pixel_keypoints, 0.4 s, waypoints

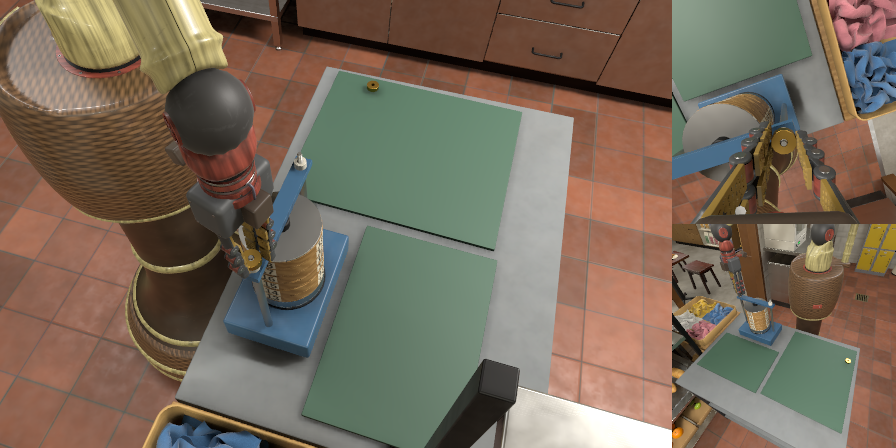R -118 44 754, 1 54 84, -57 70 -44, 28. Base. Camera 959, 0 -54 -84

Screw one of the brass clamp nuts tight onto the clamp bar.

R400473500420541491408552510 B500500500
